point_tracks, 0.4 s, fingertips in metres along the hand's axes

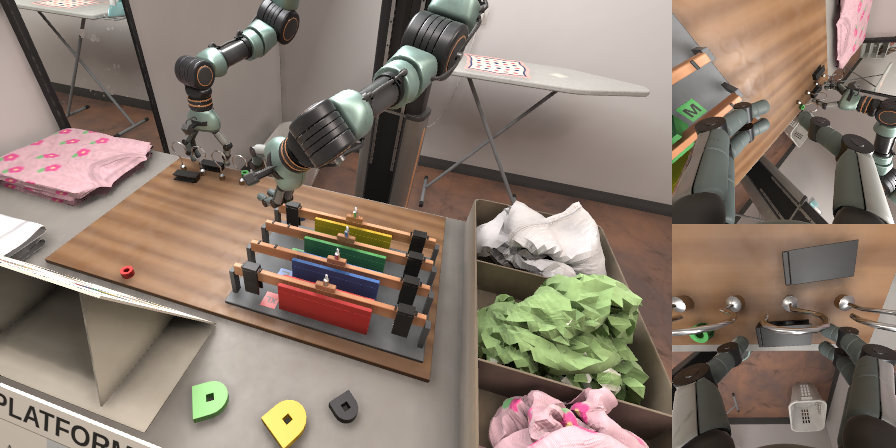R -360 -191 1010, -7 77 64, -97 -21 15, 80, tips 0 -49 145, 12 48 146, -12 48 147. L -143 -80 677, -53 19 83, -44 -89 -8, 31, tips 0 25 145, 12 -24 147, -12 -24 147. Base. Camera 1397, 6 -76 -64
0: (202.3, 116.6, 0.933)
1: (225.5, 159.8, 1.003)
2: (193.8, 153.6, 1.018)
3 thumb: (0.000, -0.049, 0.145)
4 index: (0.012, 0.048, 0.146)
5 middle: (-0.012, 0.048, 0.147)
10: (286.9, 160.8, 0.578)
11: (254.8, 169.4, 0.675)
12: (267.0, 193.5, 0.679)
13 thumb: (0.000, 0.025, 0.145)
14 index: (0.012, -0.024, 0.147)
15 middle: (-0.012, -0.024, 0.147)
base: (0.000, 0.000, 0.000)

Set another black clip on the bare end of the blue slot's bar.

0: (203.6, 123.4, 0.946)
1: (222.4, 164.9, 1.017)
2: (198.9, 160.2, 1.028)
3 thumb: (0.000, -0.036, 0.145)
4 index: (0.012, 0.036, 0.146)
5 middle: (-0.012, 0.036, 0.147)
10: (286.9, 160.7, 0.578)
11: (254.8, 169.4, 0.675)
12: (267.0, 193.4, 0.679)
13 thumb: (0.000, 0.024, 0.145)
14 index: (0.012, -0.023, 0.147)
15 middle: (-0.012, -0.023, 0.147)
